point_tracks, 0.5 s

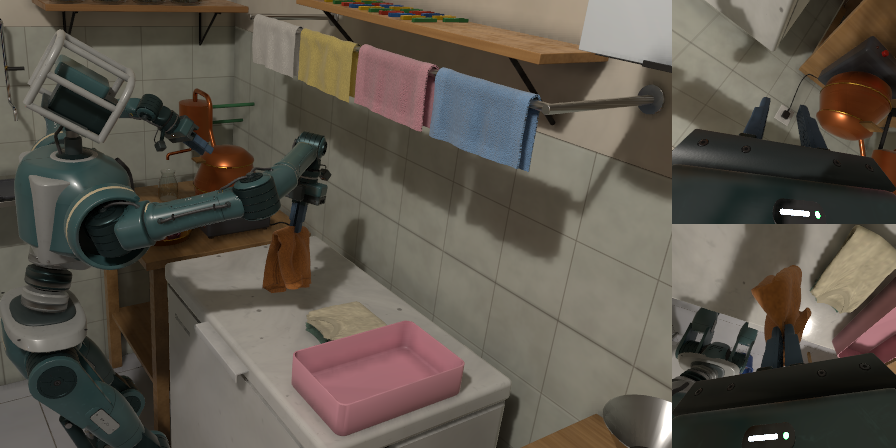R -101 8 1732, -20 95 24, 92 27 -30, 5. L -393 -222 2075, 64 51 58, -67 -1 74, 38. Base. Camera 927, 8 -92 -39
0: (303.7, 179.7, 1.703)
1: (290.1, 224.7, 1.736)
2: (299.0, 227.4, 1.728)
10: (172.7, 125.1, 2.006)
11: (198.6, 149.6, 2.097)
12: (208.9, 148.2, 2.053)
base: (0.000, 0.000, 0.000)

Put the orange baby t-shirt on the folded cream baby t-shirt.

0: (310.9, 184.7, 1.672)
1: (293.4, 229.8, 1.700)
2: (303.7, 232.9, 1.698)
10: (172.7, 125.2, 2.006)
11: (198.6, 149.7, 2.097)
12: (208.9, 148.3, 2.054)
